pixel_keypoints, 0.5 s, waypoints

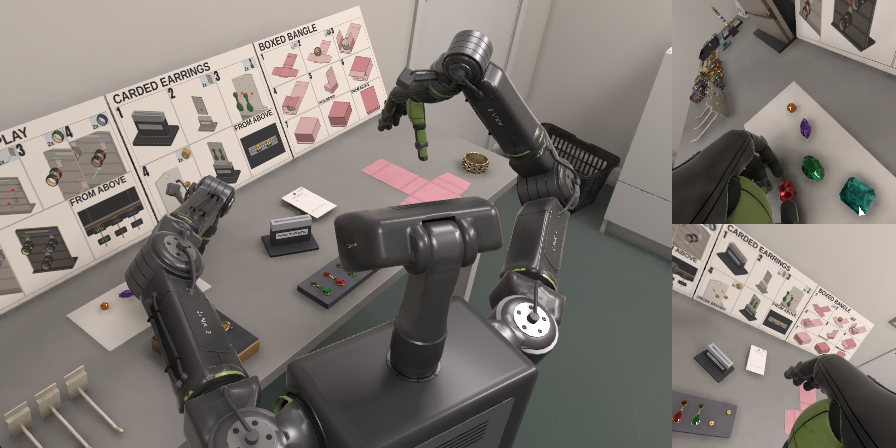R 120 -153 1270, -8 80 59, -53 -53 66, 96, tips 15 -12 123, 21 106 124, 4 106 125, -13 107 122, -28 104 102. L -320 141 1353, -7 80 59, 68 -40 61, 14, tips 18 -26 107, 18 -68 108, 6 -44 74, -10 -41 66, -21 -39 60. Base. Camera 1790, 8 -80 -59

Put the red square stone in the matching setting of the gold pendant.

R575280500585394500547351500 L329536500340603499328613502t500495500i500506500m500500500r500500500l500500499 B500500500
